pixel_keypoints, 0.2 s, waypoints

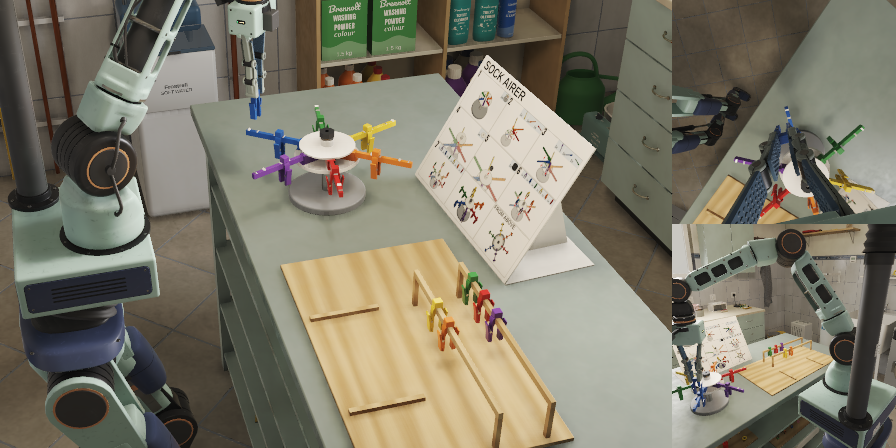R -165 -282 2039, -1 84 54, 39 -49 78, 14. Base. Camera 1980, 0 -83 -55

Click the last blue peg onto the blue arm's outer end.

R413225513414309516418302511 B500501500
